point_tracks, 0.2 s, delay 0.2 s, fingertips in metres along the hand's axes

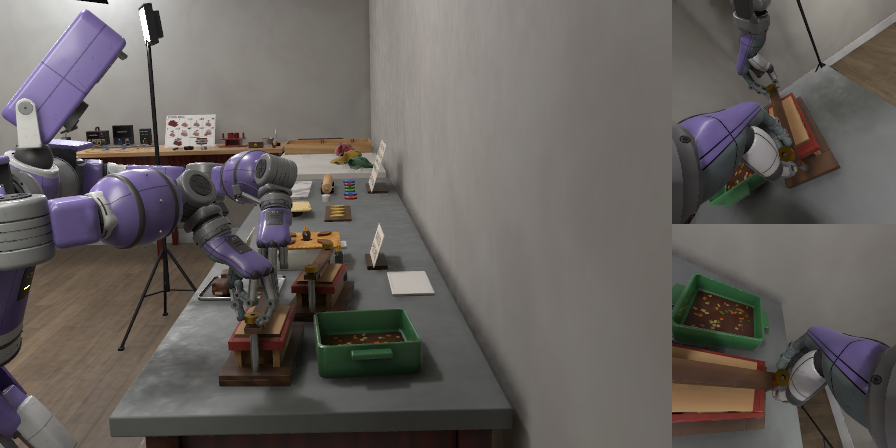R -138 150 1122, 2 98 20, 90 7 -44, 25, tips 13 26 124, 24 66 125, 6 66 126, -10 40 60. L -129 108 1324, 2 98 21, -4 -21 98, 26, tips 16 -25 125, 24 -65 125, 6 -66 126, -10 -41 59. Base. Camera 490, -3 -98 -20
0: (248.5, 242.8, 1.098)
1: (240.3, 311.6, 1.132)
2: (263.3, 315.1, 1.112)
3 thumb: (0.013, 0.026, 0.124)
4 index: (0.024, 0.066, 0.125)
5 middle: (0.006, 0.066, 0.126)
6 ring: (-0.010, 0.040, 0.060)
10: (266.3, 218.4, 1.298)
11: (269.6, 275.1, 1.346)
12: (268.4, 282.0, 1.301)
13 thumb: (0.016, -0.025, 0.125)
14 index: (0.024, -0.065, 0.125)
15 middle: (0.006, -0.066, 0.126)
16 ring: (-0.010, -0.041, 0.059)
base: (0.000, 0.000, 0.000)

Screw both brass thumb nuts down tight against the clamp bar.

0: (247.6, 243.0, 1.098)
1: (235.1, 315.6, 1.113)
2: (266.6, 311.6, 1.130)
3 thumb: (0.014, 0.023, 0.124)
4 index: (0.024, 0.070, 0.125)
5 middle: (0.006, 0.072, 0.125)
6 ring: (-0.010, 0.040, 0.064)
10: (265.5, 218.3, 1.299)
11: (259.0, 276.3, 1.341)
12: (277.5, 281.0, 1.305)
13 thumb: (0.016, -0.022, 0.124)
14 index: (0.024, -0.070, 0.125)
15 middle: (0.006, -0.071, 0.126)
16 ring: (-0.010, -0.041, 0.065)
